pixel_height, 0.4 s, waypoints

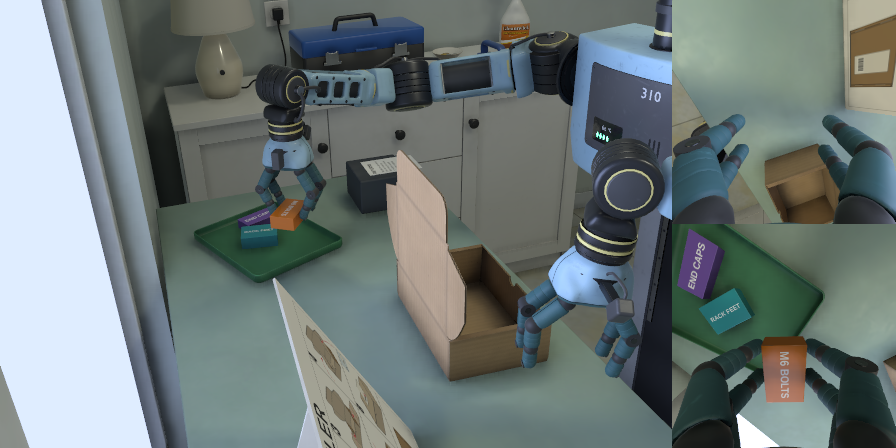R -112 549 1134, -1 100 0, 94 1 -34, 39, tips 19 -28 131, 19 28 131, -19 28 131, -19 -27 131. L 236 521 650, -18 98 0, -98 -18 2, 80, tips 19 48 131, 19 -48 131, -19 -48 131, -19 47 131. Base. Camera 661, -3 46 89, 100 6 0

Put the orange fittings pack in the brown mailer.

R383191132500477499485t500509498i500485496m500485496r500515496 L567350140500500500499t500499500i500501500m500501500r500500500 B500500500
